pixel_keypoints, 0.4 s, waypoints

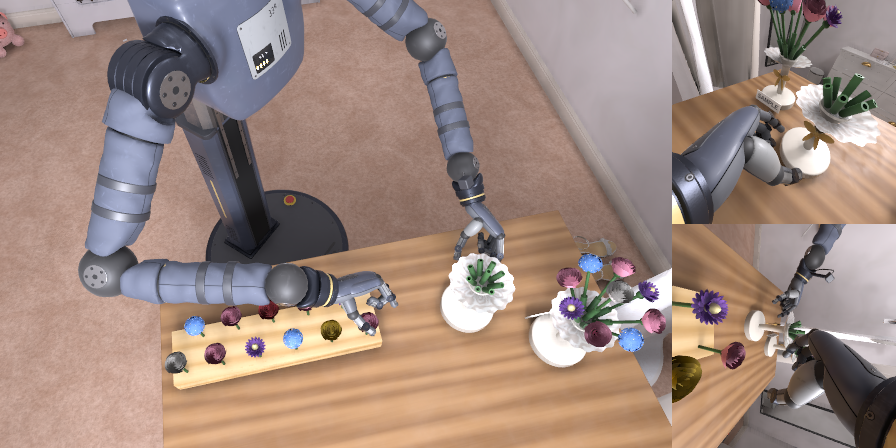R 89 178 926, 59 74 33, 64 -67 38, 37, tips 15 11 125, 15 83 126, 6 44 75, -10 40 66, -21 39 60. L 325 87 1110, -31 93 21, -91 -35 22, 44, tips 15 -6 125, 15 -86 125, 6 -43 74, -10 -40 66, -21 -39 60. Base. Camera 1095, -1 -50 -86

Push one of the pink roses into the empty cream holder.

R495576547524650549538620547t500501500i500500500m500500500r500500500l500500500 L653508503624575500648586503t500495500i500508500m500500500r501500500l500500500 B500500500
